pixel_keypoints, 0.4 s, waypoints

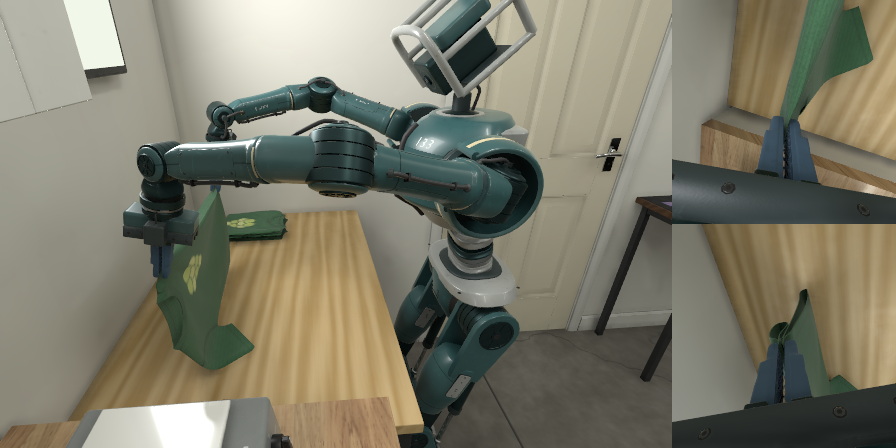R -351 -108 1064, -20 88 42, 98 15 15, 4. L -320 84 670, -21 88 42, 97 15 17, 4. Base. Camera 1458, -2 -90 -44

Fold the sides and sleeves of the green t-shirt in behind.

R380364483369422482375424482 L322449472319540470309536470 B500500500
